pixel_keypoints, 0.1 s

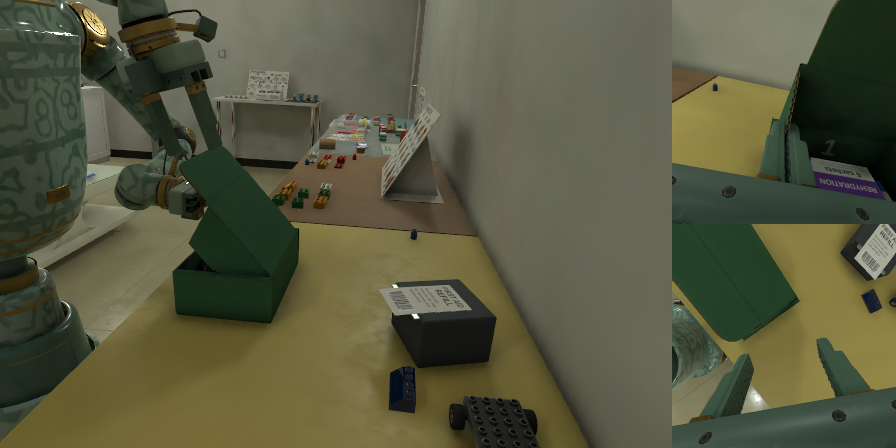R -195 -110 621, 25 89 39, 87 -3 -49, 66. L -189 -41 901, 99 15 -6, -11 34 -93, 2. Base. Camera 1176, 5 -94 -33

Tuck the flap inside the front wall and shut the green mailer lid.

R351238599353370578401360600 L345454500403470504405466498 B500500500
